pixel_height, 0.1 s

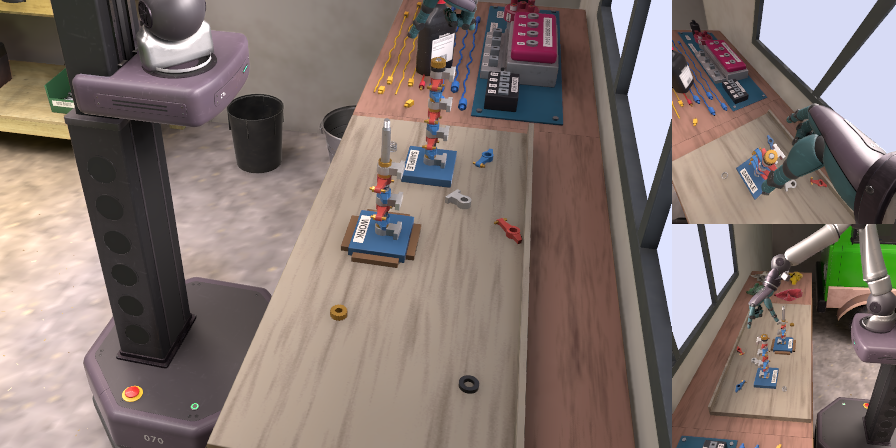R 198 528 1331, -9 96 28, 95 0 30, 72, tips 15 -13 123, 15 106 124, 6 43 74, -10 40 66, -21 39 59. Base. Camera 864, 0 59 81, 100 0 0

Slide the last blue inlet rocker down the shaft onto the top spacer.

R443028333500502500498t500503501i500498501m500500500r500500500l500500500
